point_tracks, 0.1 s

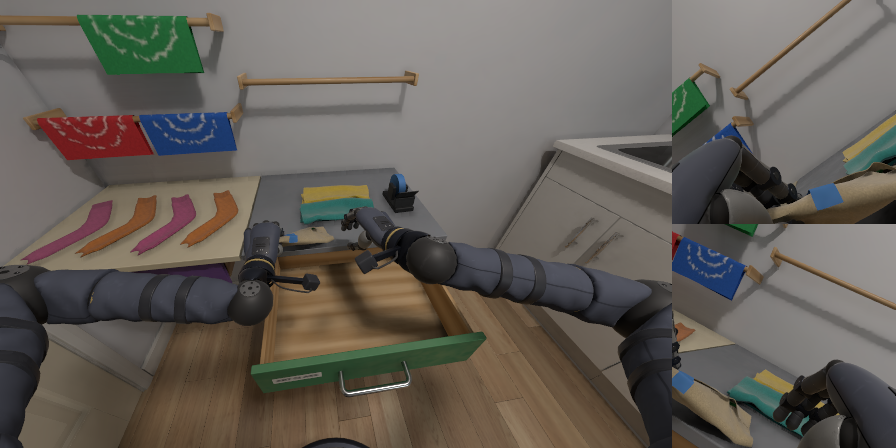R 32 28 537, -41 35 85, -23 -93 27, 29, tips 15 25 125, 21 69 125, 4 69 125, -13 70 122, -27 72 110. L -149 36 575, -8 5 100, 7 100 -5, 5, tips 17 -33 125, 25 -55 127, 4 -50 126, -12 -48 120, -27 -49 109. Base. Head 0 39. Camera 1257, 0 -78 -63
0: (376.2, 215.9, 0.436)
1: (350.8, 244.5, 0.530)
2: (345.7, 225.1, 0.544)
3: (0.015, 0.025, 0.125)
4: (0.021, 0.069, 0.125)
5: (0.004, 0.069, 0.125)
6: (-0.013, 0.070, 0.122)
7: (-0.027, 0.072, 0.110)
10: (266.0, 237.5, 0.455)
11: (277.1, 241.7, 0.574)
12: (276.5, 232.1, 0.575)
13: (0.017, -0.033, 0.125)
14: (0.025, -0.055, 0.127)
15: (0.004, -0.050, 0.126)
16: (-0.012, -0.048, 0.120)
17: (-0.027, -0.049, 0.109)
base: (0.000, 0.000, 0.000)
head: (-0.001, 0.681)

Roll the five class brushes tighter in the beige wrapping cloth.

0: (369.2, 214.9, 0.430)
1: (347.5, 243.6, 0.528)
2: (341.2, 224.3, 0.540)
3: (0.015, 0.024, 0.125)
6: (-0.013, 0.069, 0.121)
7: (-0.028, 0.073, 0.110)
10: (266.1, 237.5, 0.455)
11: (277.0, 240.9, 0.574)
12: (276.6, 233.1, 0.575)
13: (0.017, -0.058, 0.116)
14: (0.020, -0.037, 0.120)
15: (0.005, -0.043, 0.122)
16: (-0.012, -0.048, 0.121)
